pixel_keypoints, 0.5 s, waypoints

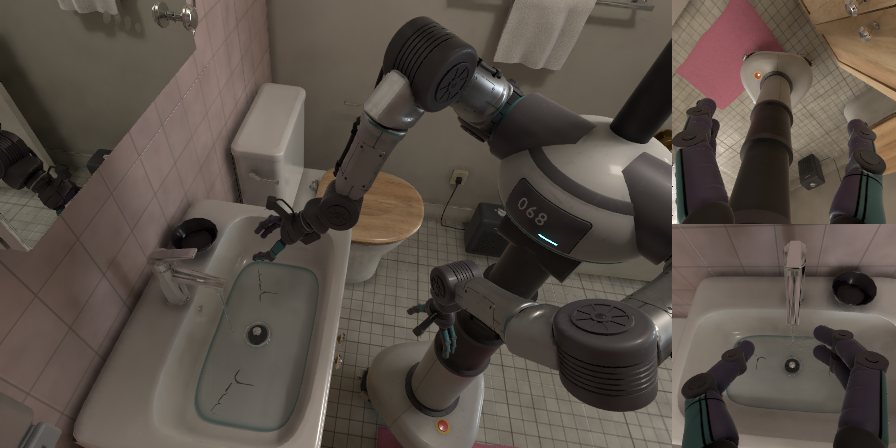R -129 34 657, -80 37 47, 2 -76 65, 39, tips 0 -26 96, 8 25 97, -8 25 97. L 175 200 721, -6 65 76, -60 -63 49, 83, tips 0 50 96, 8 -49 97, -8 -49 97. Camera 1610, 6 -65 -76

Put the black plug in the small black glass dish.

R477556649428604643431569631t500500500i500500500m500500500 L590660642
